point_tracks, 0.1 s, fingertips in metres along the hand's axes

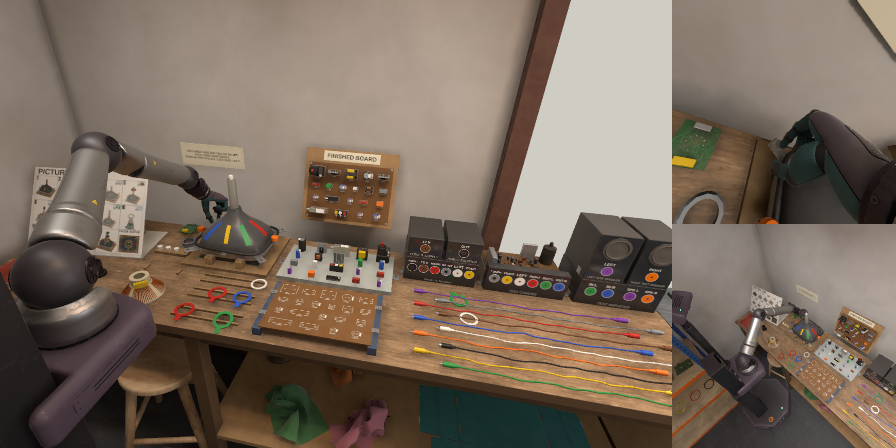R -467 -24 1368, -3 88 48, 44 -42 80, 12, tips 15 27 124, 15 64 125, 6 43 74, -10 40 66, -22 39 60. Base. Camera 708, 3 -89 -46
0: (210.0, 188.0, 1.311)
1: (211.3, 218.4, 1.356)
2: (217.2, 215.1, 1.381)
3 thumb: (0.015, 0.027, 0.124)
4 index: (0.015, 0.064, 0.125)
5 middle: (0.006, 0.043, 0.074)
6 ring: (-0.010, 0.040, 0.066)
7 little: (-0.022, 0.039, 0.060)
base: (0.000, 0.000, 0.000)

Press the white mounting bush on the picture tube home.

0: (210.1, 190.7, 1.315)
1: (210.9, 221.3, 1.356)
2: (217.2, 217.9, 1.384)
4 index: (0.015, 0.069, 0.126)
5 middle: (0.006, 0.044, 0.074)
7 little: (-0.021, 0.039, 0.059)
